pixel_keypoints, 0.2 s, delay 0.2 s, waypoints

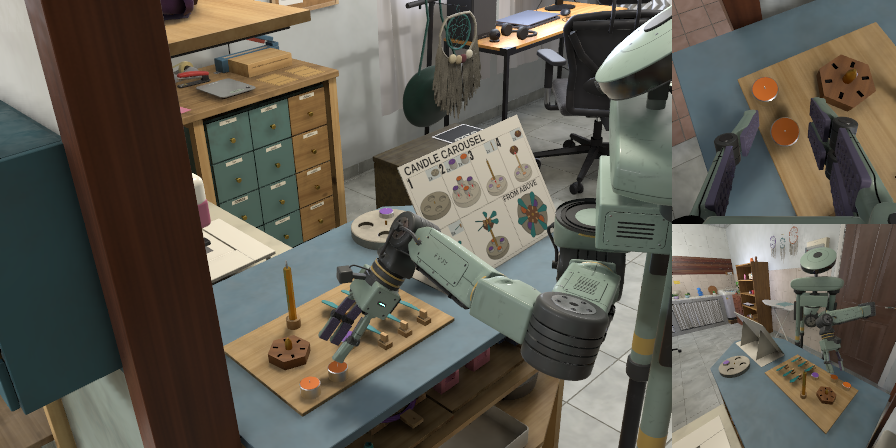R 3 217 1308, -55 80 25, -25 -44 87, 50. Base. Camera 883, -7 -88 -46

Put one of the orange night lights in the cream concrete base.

R538610506506703506497669506 B500500500
